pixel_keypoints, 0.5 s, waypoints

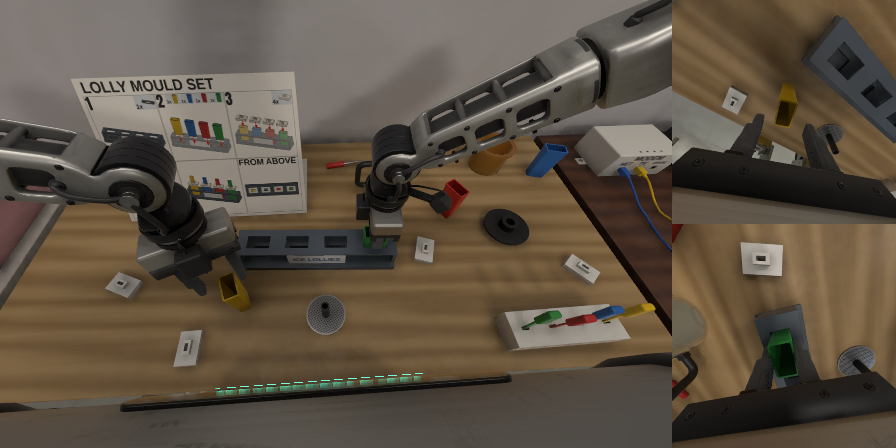R 79 23 518, 0 55 84, 0 84 -55, 28. L -187 89 422, 8 67 74, 91 -35 23, 54. Base. Head -4 57. Camera 527, 0 -55 -84

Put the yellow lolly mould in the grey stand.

R548458495537496503540535488 L348510503 B500500500
